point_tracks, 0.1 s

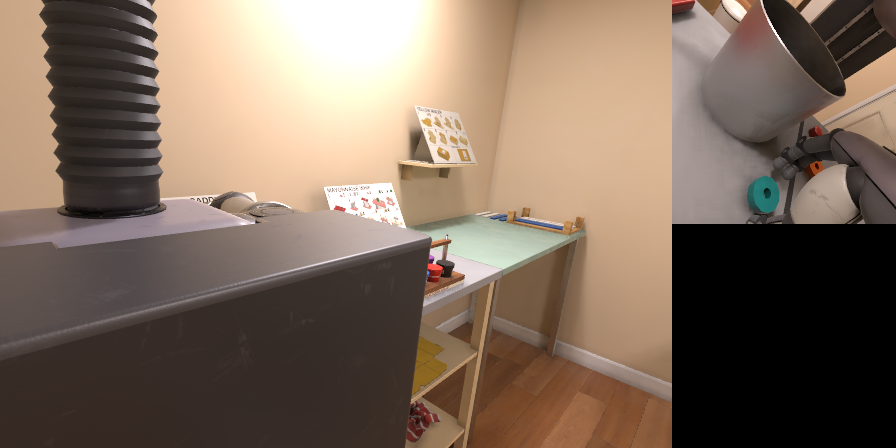R -407 260 711, -7 97 23, 48 24 -84, 44, tips 12 11 104, 20 67 106, 6 67 105, -8 34 55. Base. Camera 1317, 6 -97 -23
0: (113.1, 302.5, 0.683)
1: (117.7, 352.6, 0.738)
2: (117.6, 371.2, 0.684)
3: (0.012, 0.011, 0.104)
4: (0.020, 0.067, 0.106)
5: (0.006, 0.067, 0.105)
6: (-0.008, 0.034, 0.055)
base: (0.000, 0.000, 0.000)

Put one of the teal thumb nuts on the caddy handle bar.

0: (113.6, 308.7, 0.686)
1: (118.2, 358.1, 0.741)
2: (118.1, 377.0, 0.687)
5: (0.006, 0.068, 0.105)
